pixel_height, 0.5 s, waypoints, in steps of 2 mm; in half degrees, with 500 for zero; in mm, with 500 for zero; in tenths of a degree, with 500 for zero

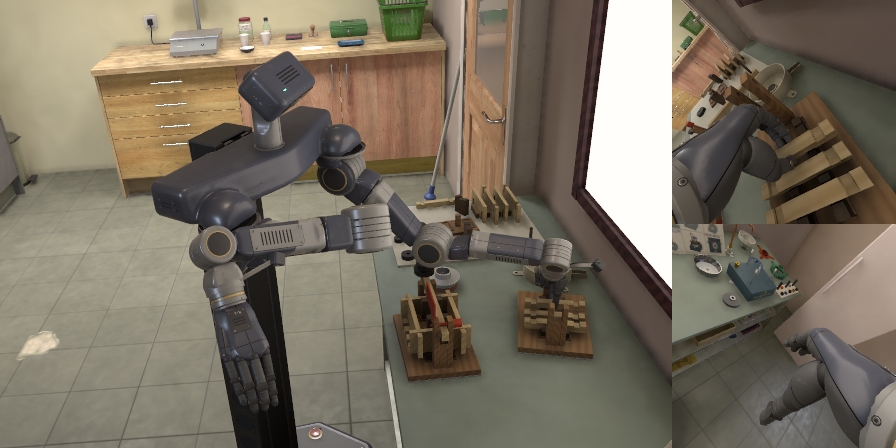R -183 757 862, 0 100 0, 43 0 -91, 96, tips 15 -12 123, 21 106 124, 4 106 125, -13 107 122, -28 104 102. L 515 1052 1450, 2 100 0, -24 1 -97, 16, tips 15 -30 124, 24 -61 125, 7 -61 125, -10 -43 55, -22 -42 51. Base. Camera 1908, -3 48 88, 100 7 0

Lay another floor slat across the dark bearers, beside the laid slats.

R257378575500500500500t500500500 L554301423502499500485t503479493i498511496m498511495r500501500l501500500 B500500500
